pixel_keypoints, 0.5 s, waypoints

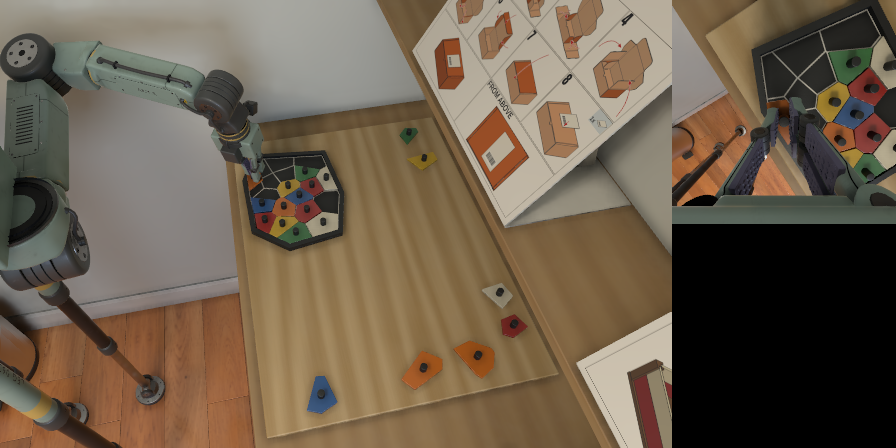R -184 -122 1079, 9 41 91, 95 24 -20, 12. Base. Camera 859, 0 -61 -80

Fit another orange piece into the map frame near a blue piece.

R403379516412422514422426515 B500500500
